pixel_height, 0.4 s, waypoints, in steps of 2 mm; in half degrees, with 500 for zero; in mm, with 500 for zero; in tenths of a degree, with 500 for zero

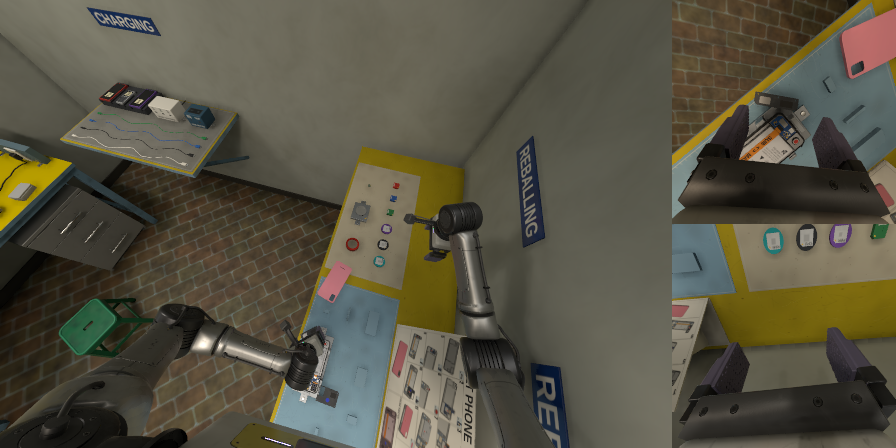R 300 659 257, -1 100 1, 19 -1 98, 94. L -93 860 -14, -1 92 39, 89 -17 43, 78. Base. Camera 1799, 0 90 44, 100 0 0

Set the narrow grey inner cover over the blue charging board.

R430242570 L306327442505501508500 B500500500
